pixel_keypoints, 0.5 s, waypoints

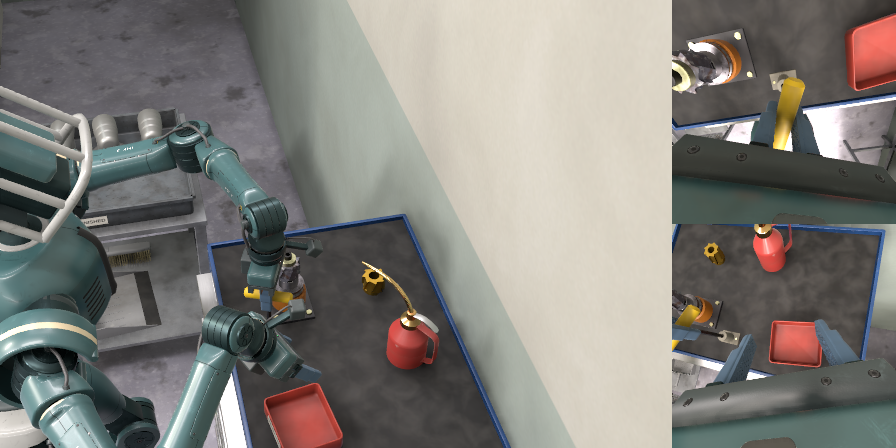R -63 224 1439, 46 33 82, 60 56 -56, 75. L -126 140 1608, -3 72 69, -16 68 -72, 19. Base. Camera 1366, 3 -72 -69

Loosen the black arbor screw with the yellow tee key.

R424675500 L434496488431569495440564482
